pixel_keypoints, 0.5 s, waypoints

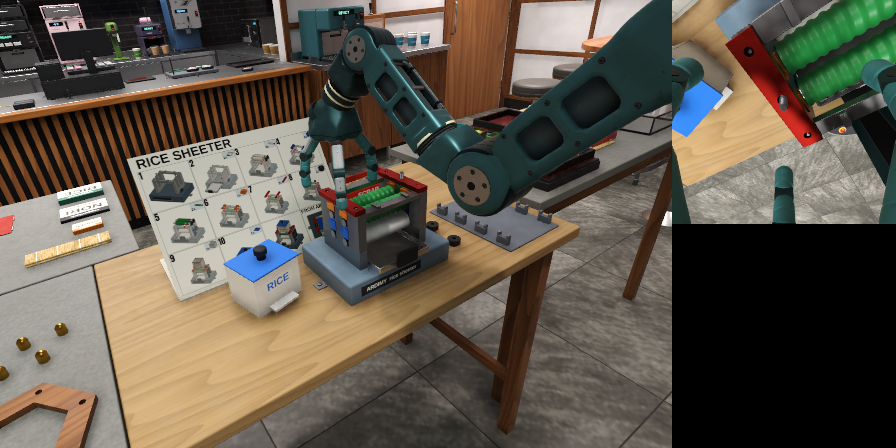R 8 -74 758, 8 87 48, 88 17 -45, 129, tips 0 -74 154, 62 36 154, -62 36 154. Base. Camera 1311, -7 -87 -48

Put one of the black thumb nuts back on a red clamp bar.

R502343503471430507546445499t500499499i506503499m495503499 B500500500
